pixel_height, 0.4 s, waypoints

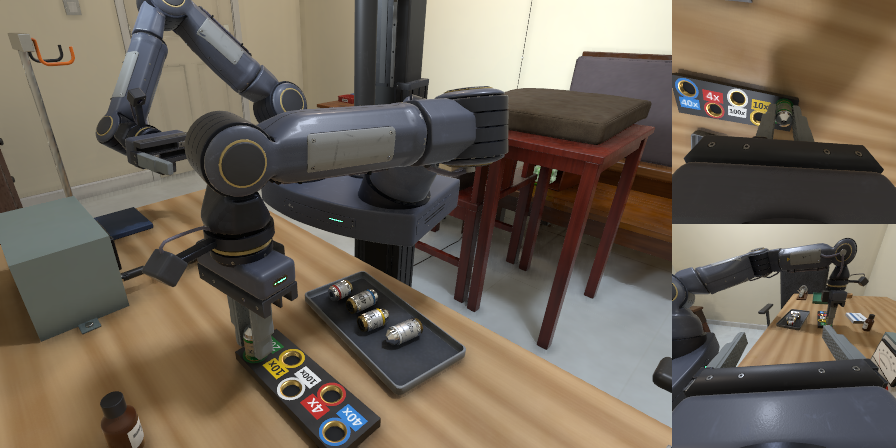R -247 220 695, 83 7 -56, -55 -7 -83, 110. L -100 334 371, 0 100 0, -76 0 65, 22. Camera 370, -1 45 89, 100 1 0

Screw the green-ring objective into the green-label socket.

R195159150 L253338036500505500515
